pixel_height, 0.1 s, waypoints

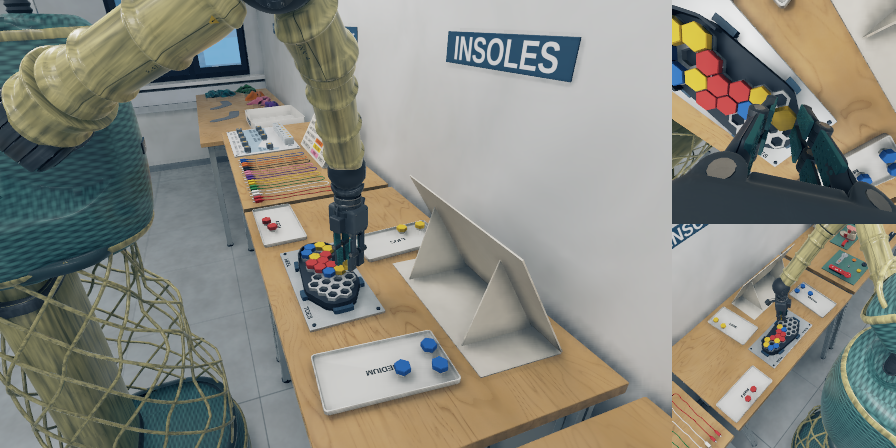R 9 539 824, -1 100 0, 74 0 -68, 29. Base. Camera 641, -2 47 88, 100 4 0

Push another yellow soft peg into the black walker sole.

R346265090499500500489 B500500500
